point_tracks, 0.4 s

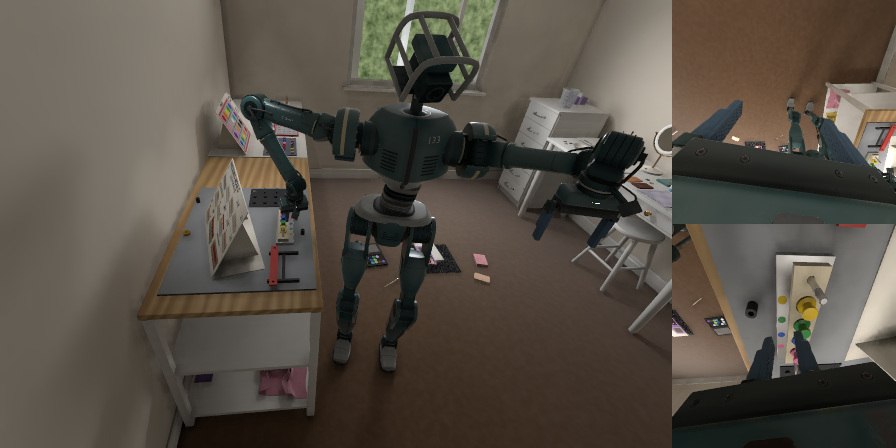R -187 -25 1407, -19 56 81, -93 16 -33, 28. L 513 30 750, -7 81 59, -99 -13 6, 110. Base. Camera 906, 7 -81 -59
0: (293.0, 199.2, 1.310)
1: (296.1, 216.0, 1.415)
2: (284.9, 217.8, 1.399)
10: (592.3, 190.1, 0.679)
11: (534.6, 232.7, 0.754)
12: (594.6, 240.5, 0.746)
base: (0.000, 0.000, 0.000)

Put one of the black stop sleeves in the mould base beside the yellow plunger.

0: (305.8, 206.4, 1.315)
1: (308.2, 222.5, 1.421)
2: (296.6, 224.5, 1.404)
10: (592.2, 190.2, 0.679)
11: (534.5, 232.8, 0.754)
12: (594.5, 240.6, 0.745)
